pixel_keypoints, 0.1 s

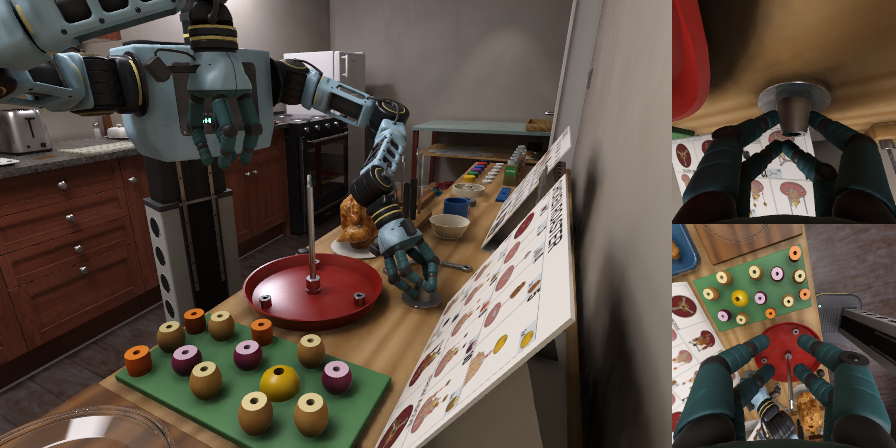R -154 -97 555, 2 94 33, -72 -22 66, 28, tips 19 -22 131, 19 22 131, -19 18 131, -19 -18 131. L 162 117 729, 41 87 -27, 82 -21 54, 24, tips 18 30 131, 19 -11 131, -19 -7 130, -19 4 131. Base. Camera 1197, -2 -94 -34

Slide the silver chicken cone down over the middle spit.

R381260500401399497381394503t500500500i500500500m500500500r500500500 L553477484587558476575565487t500490498i500516493m500513494r500486493 B500500500
